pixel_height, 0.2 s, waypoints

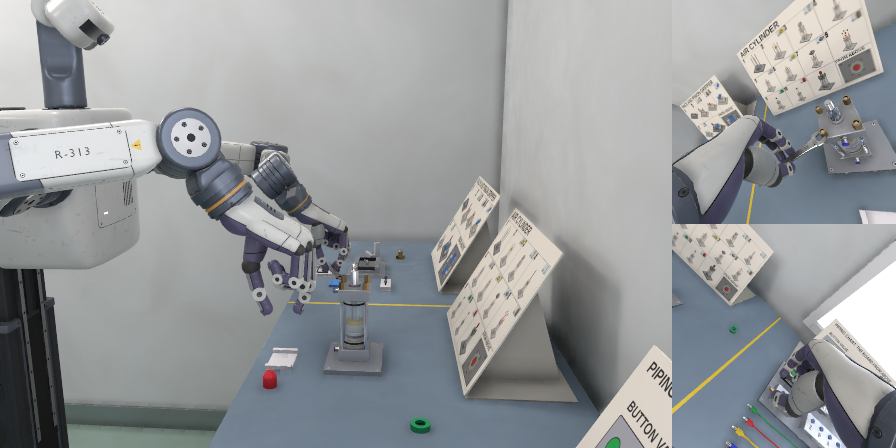R -67 244 706, 0 100 0, 100 0 9, 12, tips 15 28 124, 16 66 126, 7 44 74, -10 40 66, -22 39 60. L -13 344 1238, 4 100 1, -96 4 -26, 6, tips 15 -34 125, 24 -56 126, 5 -55 125, -10 -43 56, -22 -42 51. Base. Camera 517, 0 20 98, 100 1 0

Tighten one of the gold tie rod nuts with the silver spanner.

R282302273500500500501t500500500i500500500m500499500r500500500l500500500 L331264172500500500494t501484495i499505498m500509496r500500500l501501501
